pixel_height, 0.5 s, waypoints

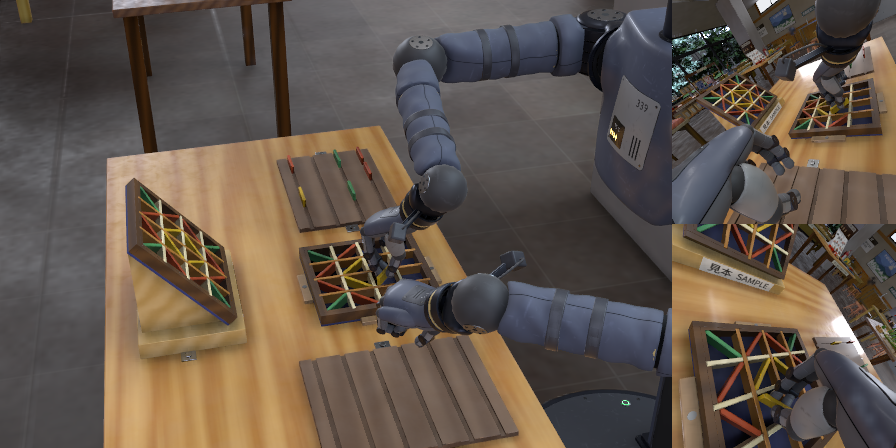R 53 890 1294, 3 99 10, -81 -3 59, 1, tips 15 37 124, 24 53 125, 6 54 125, -10 43 55, -22 42 51. L 79 837 1057, -6 94 33, 72 27 -64, 24, tips 15 -27 124, 24 -66 125, 6 -66 126, -10 -40 66, -21 -39 60. Base. Camera 929, -2 53 85, 100 3 0

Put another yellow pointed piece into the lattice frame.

R384270033494500504499t502515494i498491496m499492495r500500500l500500500 L409330093500500500499t500499500i500500500m500500500r500500500l500500500 B500500500
